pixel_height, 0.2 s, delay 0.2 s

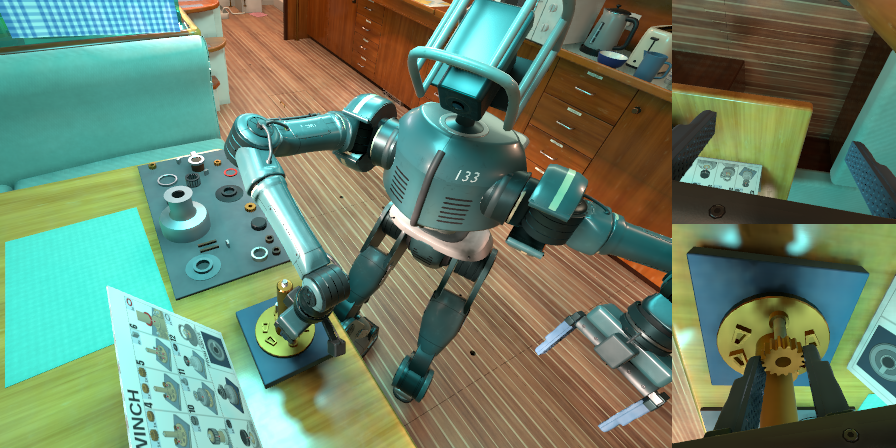R -28 669 401, -26 94 22, -65 0 -76, 33. L 406 519 238, -31 94 -13, 39 1 -92, 110. Base. Camera 772, 6 68 73, 100 -9 0

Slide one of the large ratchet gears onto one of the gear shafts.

R293326102500500500467 L574382253 B500500500
